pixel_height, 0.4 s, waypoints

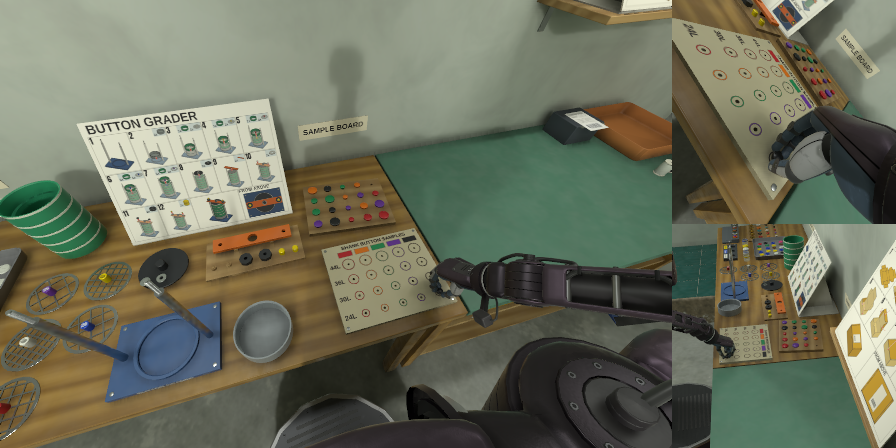R 233 560 263, 0 100 0, -59 0 81, 8, tips 13 29 105, 20 49 106, 6 49 105, -8 35 48, -18 35 44. Base. Head -20 51. Camera 583, 0 78 63, 100 0 0

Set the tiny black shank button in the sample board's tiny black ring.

R440289022500500500505t500497500i500504500m499503500r500500500l500499500 E501500
